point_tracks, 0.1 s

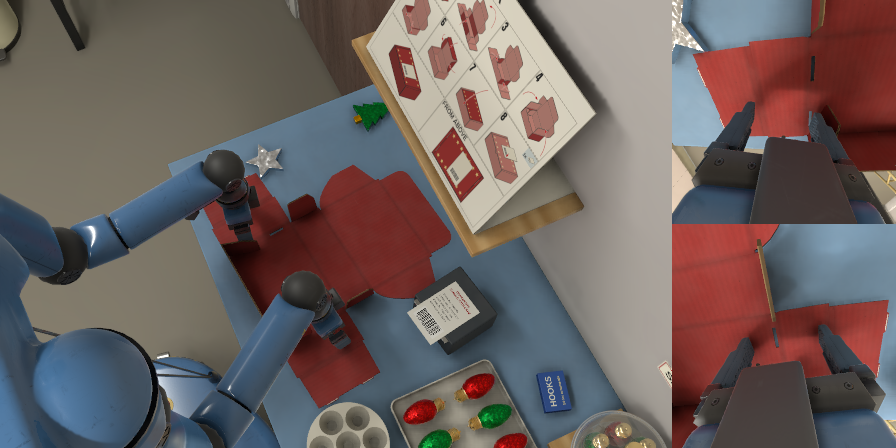R -13 191 1528, 19 33 93, 53 76 -38, 94. L -195 -4 1606, 3 42 91, 26 87 -41, 79. Base. Camera 1479, -3 -43 -90
0: (315.5, 305.8, 1.417)
1: (313.2, 296.8, 1.549)
2: (343.6, 343.7, 1.506)
10: (231.8, 195.2, 1.498)
11: (246.1, 242.5, 1.586)
12: (235.8, 200.6, 1.627)
base: (0.000, 0.000, 0.000)

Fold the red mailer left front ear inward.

0: (315.6, 308.2, 1.426)
1: (313.0, 299.2, 1.559)
2: (343.4, 345.7, 1.516)
10: (234.8, 206.8, 1.494)
11: (252.2, 252.6, 1.582)
12: (234.4, 212.9, 1.622)
